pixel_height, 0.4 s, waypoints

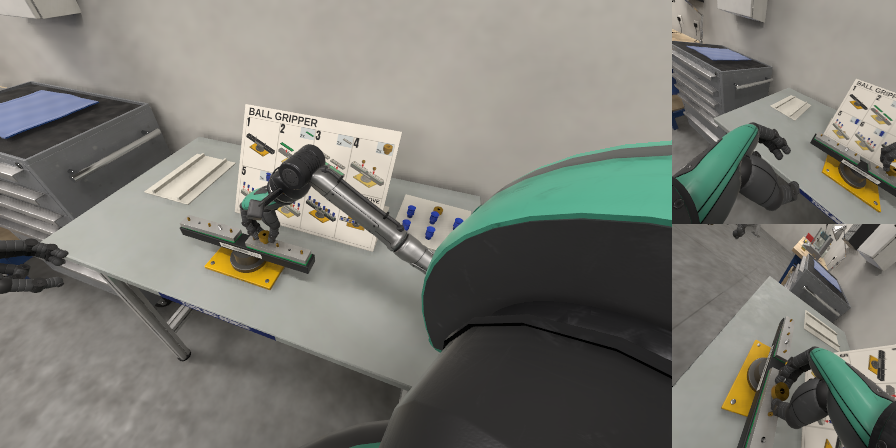R -148 451 429, 0 100 -2, -88 1 48, 19, tips 15 29 124, 24 63 125, 7 63 126, -10 43 56, -22 42 51. L -455 385 284, 66 64 39, 51 0 -86, 40, tips 15 -19 124, 24 -75 125, 7 -74 125, -10 -40 66, -22 -39 59. Base. Head -42 43. Camera 569, 1 70 72, 100 -2 0

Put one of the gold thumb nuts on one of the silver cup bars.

R264234116500565498486t500511497i499494498m500495499r500500500l500500500 L053268183500500500501t500500500i500500500m500500500r500500500l500500500 B500500500 E501500
